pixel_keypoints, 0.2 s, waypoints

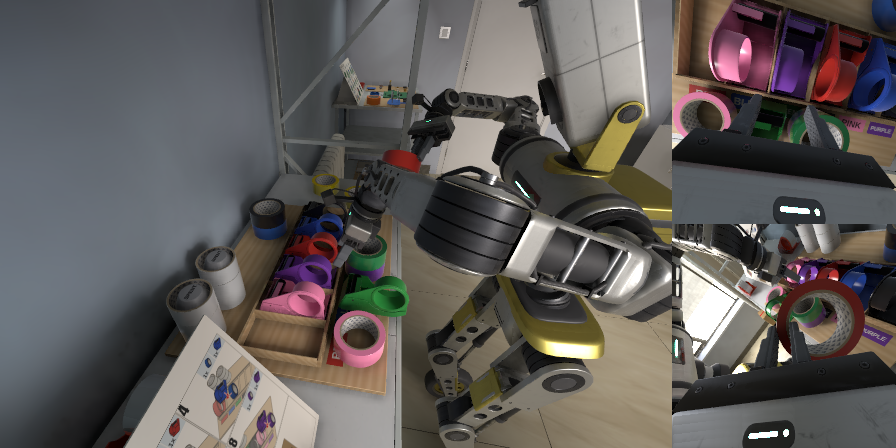R 214 -179 799, -49 81 -33, -65 -9 75, 17. L 12 63 697, -38 71 60, 17 -58 80, 60. Base. Camera 605, 1 -80 -59

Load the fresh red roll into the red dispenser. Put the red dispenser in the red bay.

R596351500582397508576398492 L508467546492507540485538544 B500500500
